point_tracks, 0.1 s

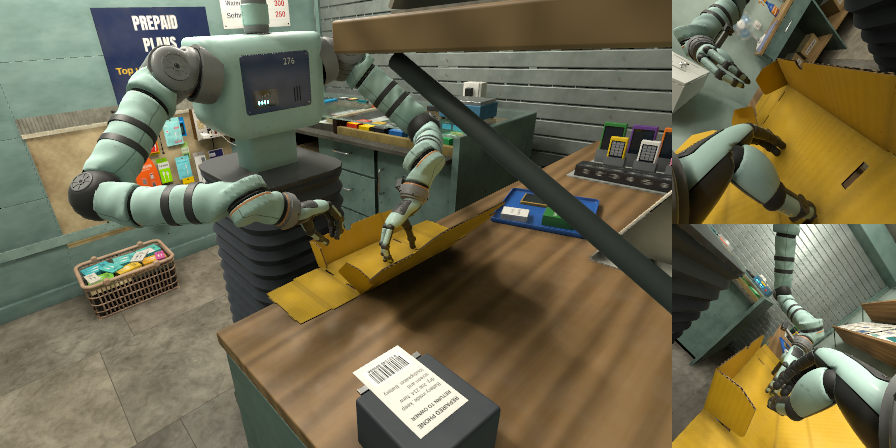R -13 26 788, 39 73 57, 70 -63 32, 8, tips 12 29 104, 18 50 105, 3 50 105. L 142 60 878, 16 94 29, 75 -31 58, 70, tips 12 2 104, 17 -81 105, 3 -80 105. Base. Camera 1311, -6 -90 -43
0: (301.9, 189.2, 0.720)
1: (323.2, 240.4, 0.784)
2: (333.3, 231.3, 0.793)
3: (0.012, 0.029, 0.104)
4: (0.018, 0.050, 0.105)
5: (0.003, 0.050, 0.105)
10: (392.3, 197.9, 0.842)
11: (411.9, 243.0, 0.904)
12: (385.0, 257.2, 0.852)
13: (0.012, 0.002, 0.104)
14: (0.017, -0.081, 0.105)
15: (0.003, -0.080, 0.105)
base: (0.000, 0.000, 0.000)

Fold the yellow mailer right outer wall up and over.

0: (287.4, 188.5, 0.727)
1: (310.4, 243.6, 0.775)
2: (321.2, 235.1, 0.785)
5: (0.004, 0.050, 0.105)
10: (392.6, 196.1, 0.841)
11: (412.6, 241.2, 0.902)
12: (385.2, 255.7, 0.849)
13: (0.013, 0.003, 0.104)
14: (0.017, -0.083, 0.105)
15: (0.003, -0.082, 0.105)
